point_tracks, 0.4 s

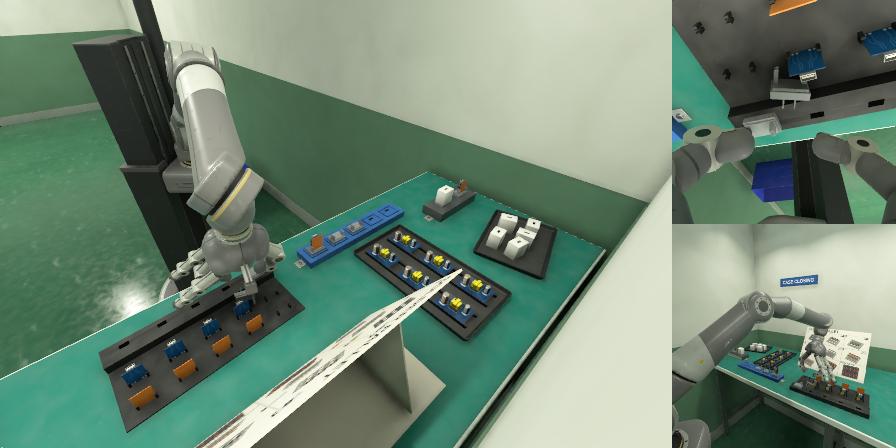R -197 106 648, -17 55 82, -92 22 -33, 45, tips 0 -36 158, 30 125 157, 0 33 160, -30 125 157. Base. Camera 564, 0 -80 -61
0: (236.4, 245.6, 0.550)
1: (257.4, 268.9, 0.659)
2: (226.0, 277.3, 0.637)
3: (0.000, -0.036, 0.158)
4: (0.030, 0.125, 0.157)
5: (0.000, 0.033, 0.160)
6: (-0.030, 0.125, 0.157)
base: (0.000, 0.000, 0.000)

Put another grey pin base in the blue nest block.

0: (236.1, 263.8, 0.561)
1: (255.9, 281.7, 0.673)
2: (224.9, 289.7, 0.651)
